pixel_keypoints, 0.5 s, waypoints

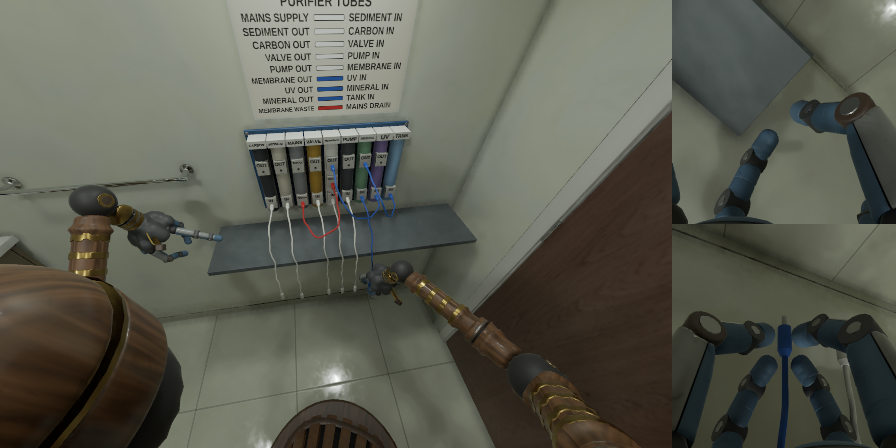R 162 281 1055, -27 39 88, -93 -34 -13, 29, tips 0 -25 177, 24 0 176, 0 24 177, -23 0 177. L -533 80 790, 21 48 85, 7 86 -50, 24, tips 0 22 179, 146 0 158, 0 -22 179, -146 0 157. Base. Head 15 44. Camera 1586, 0 -72 -70

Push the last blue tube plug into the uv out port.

R543579503536589500529585503t500505502i498500502m500496502r503500502 L319510500t500500500i500500500m500499500r501500500 B500500500 E499500
